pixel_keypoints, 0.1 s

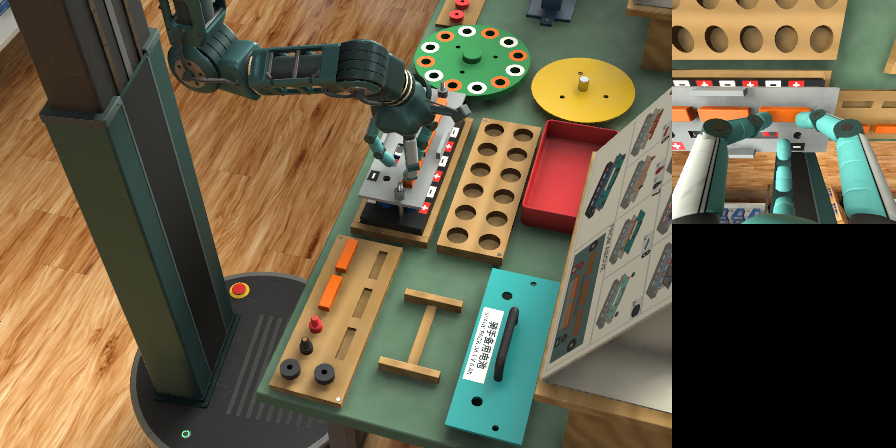R 111 -100 1443, 9 67 74, -76 53 -38, 33, tips 0 -25 152, 21 12 151, -22 13 152. Base. Camera 1114, -8 -67 -74

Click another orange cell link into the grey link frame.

R566329506580400506554427505t500499501i501500501m500500500 B500500500
